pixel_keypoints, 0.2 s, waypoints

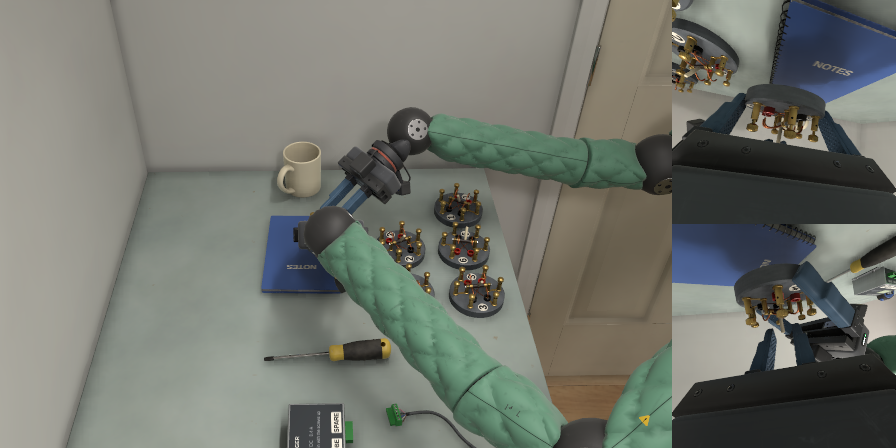R -5 -21 1299, -69 72 -10, 63 52 -58, 24. L -10 20 1326, -2 2 100, -100 2 -2, 99. Camera 1769, 0 -76 -66

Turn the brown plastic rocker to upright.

R553394503 L490510503460514501516509504
